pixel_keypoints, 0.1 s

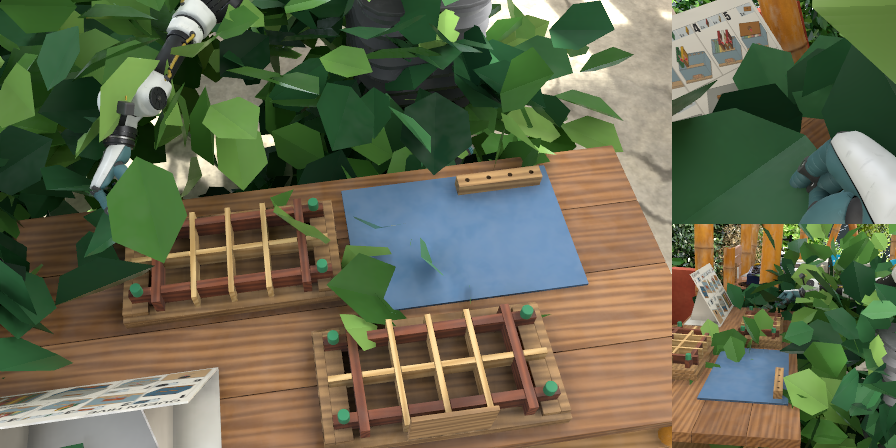R -389 -16 1294, 52 84 16, -77 54 -35, 5, tips 17 34 124, 15 63 125, 7 45 63, -10 43 56, -22 42 51. Base. Camera 1172, -4 -54 -84

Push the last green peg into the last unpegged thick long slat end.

R264410507304486506295493508t500519493i503480493m500500500r500499500l501500501
